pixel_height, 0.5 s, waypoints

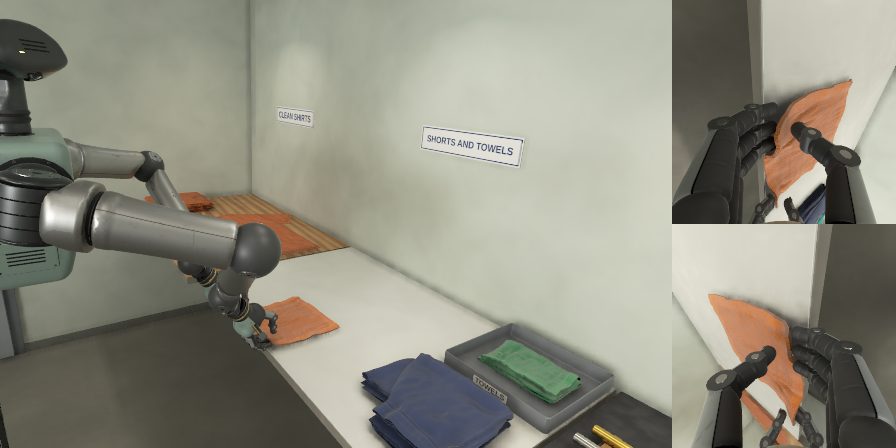R -164 685 1100, 39 76 52, -63 63 -45, 17, tips 0 -18 145, 23 17 146, 0 17 147, -23 17 146. L -271 683 1251, 55 78 31, 65 -63 43, 15, tips 0 17 145, 23 -15 146, 0 -15 146, -23 -15 146. Base. Camera 722, 1 30 95, 100 -5 0

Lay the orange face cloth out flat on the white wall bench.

R262334041500500500510t500494500i500506500m500506500r500506500 L237306042500500500512t500508500i500492500m500493500r500492500 B500500500
